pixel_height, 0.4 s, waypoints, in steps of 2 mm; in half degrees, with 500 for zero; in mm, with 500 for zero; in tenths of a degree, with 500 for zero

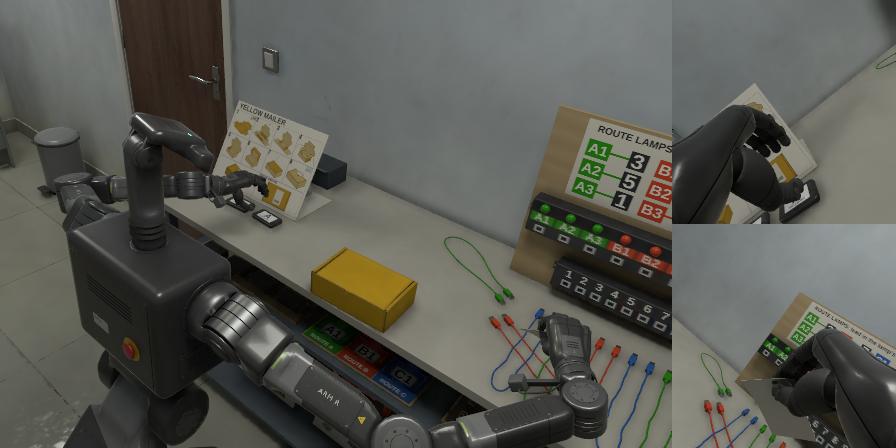R 465 728 770, 12 64 76, 11 -77 63, 0, tips 15 42 124, 21 53 125, 4 52 125, -13 50 121, -28 50 109. L -177 804 1347, 44 82 36, -63 57 -52, 42, tips 15 -19 124, 21 -75 125, 4 -75 125, -12 -76 122, -28 -78 109. Base. Camera 1805, 4 54 84, 100 -7 0

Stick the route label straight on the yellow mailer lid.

R481294536516481538500t501512495i499489495m500496498r501499499l500500500 L256199501500500500501t500500500i500499500m500500500r500500500l500501500
